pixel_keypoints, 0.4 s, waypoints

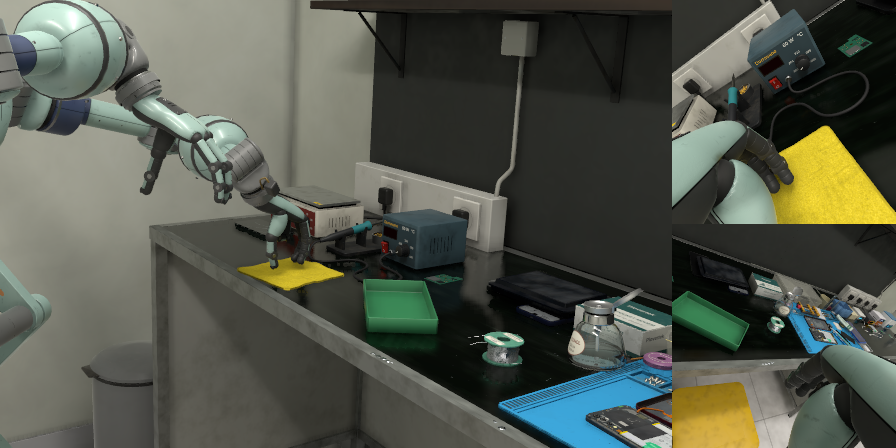R -214 -49 1166, -4 97 23, 98 8 -18, 96, tips 15 -12 123, 21 106 124, 4 106 125, -13 107 122. L -93 66 1543, -5 97 24, -69 14 -71, 44, tips 15 -17 124, 24 -76 125, 6 -77 125, -10 -40 66. Camera 460, 4 -97 -23

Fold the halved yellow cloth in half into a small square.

R349321500 L456469506440566505467556508t500500500i500500500m500500500r500500499
